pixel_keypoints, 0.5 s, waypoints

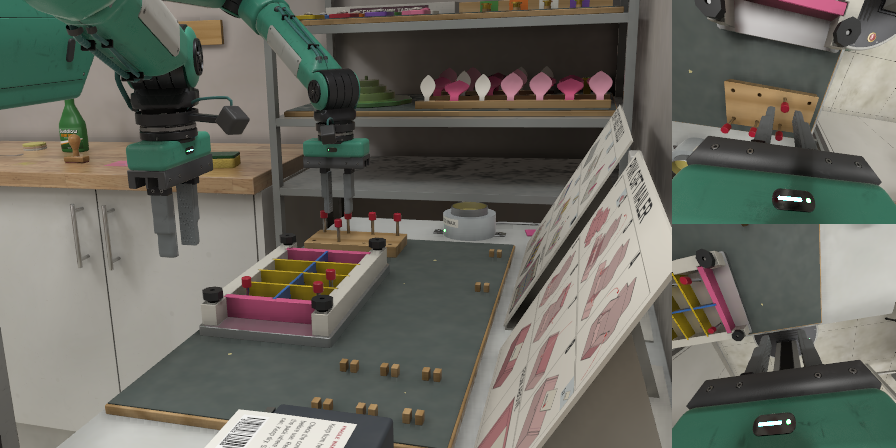R -183 19 872, 4 97 26, -31 26 -92, 40. L 5 -33 1353, 4 97 25, -95 -4 31, 27. Base. Camera 1231, -4 -97 -25

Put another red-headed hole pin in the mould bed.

R334371500 L498395504488491503513492503 B500500500
